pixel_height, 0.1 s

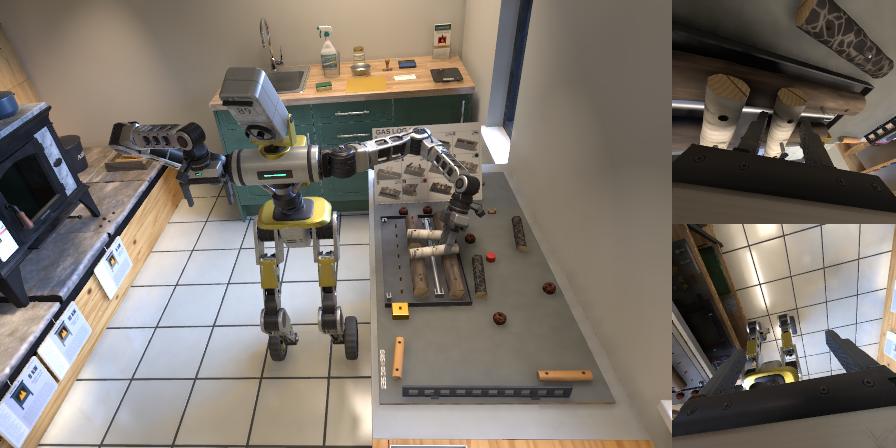R -434 697 1094, 0 100 0, -100 0 5, 110. L 270 952 1117, -34 87 -34, 10 -33 -94, 45. Base. Camera 1037, -5 60 80, 100 9 0

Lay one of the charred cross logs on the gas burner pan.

R210200340 L448238107502496500500 B500500500
